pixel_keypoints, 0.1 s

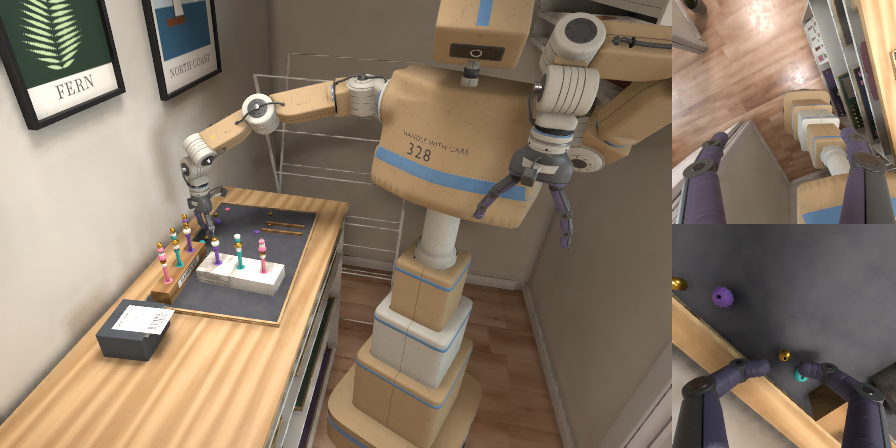R -421 26 1349, -3 84 54, 59 45 -67, 28, tips 0 -23 130, 0 22 131. L 325 3 731, -4 84 54, -82 -34 46, 126, tips 0 75 146, 0 -74 147. Base. Camera 806, 4 -84 -54

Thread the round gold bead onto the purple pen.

R365463500368508497372515502t500499500i500501500 L703408500642481500727523500 B500500500
